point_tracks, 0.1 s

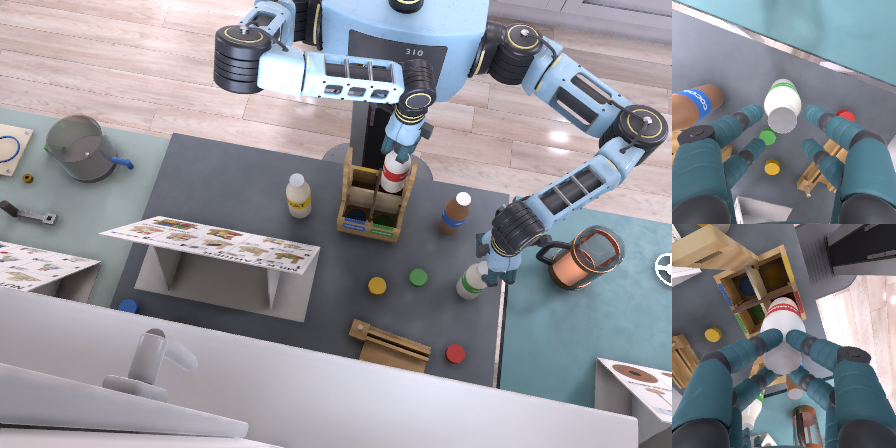R 140 -162 1165, -1 38 93, 54 -78 32, 2, tips 20 -8 127, 19 9 129, -19 10 129, -19 -12 129. L 327 84 1142, 6 36 93, 12 92 -37, 36, tips 19 26 131, 19 -26 131, -19 -26 131, -19 26 131. Base. Camera 1286, 1 -37 -93
0: (407.6, 116.1, 1.054)
1: (397.6, 151.2, 1.161)
2: (402.7, 143.8, 1.168)
3: (0.020, -0.008, 0.127)
4: (0.019, 0.009, 0.129)
5: (-0.019, 0.010, 0.129)
6: (-0.019, -0.012, 0.129)
10: (503.7, 244.4, 1.030)
11: (493.6, 275.8, 1.132)
12: (487.5, 250.7, 1.152)
13: (0.019, 0.026, 0.131)
14: (0.019, -0.026, 0.131)
15: (-0.019, -0.026, 0.131)
16: (-0.019, 0.026, 0.131)
base: (0.000, 0.000, 0.000)

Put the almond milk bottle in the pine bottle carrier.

0: (405.8, 122.5, 1.074)
1: (396.5, 156.3, 1.182)
2: (401.1, 149.5, 1.188)
3: (0.018, 0.009, 0.117)
4: (0.019, -0.022, 0.106)
5: (-0.019, -0.023, 0.105)
6: (-0.019, 0.022, 0.105)
10: (503.5, 244.3, 1.030)
11: (493.5, 275.7, 1.132)
12: (487.4, 250.6, 1.152)
13: (0.019, 0.025, 0.131)
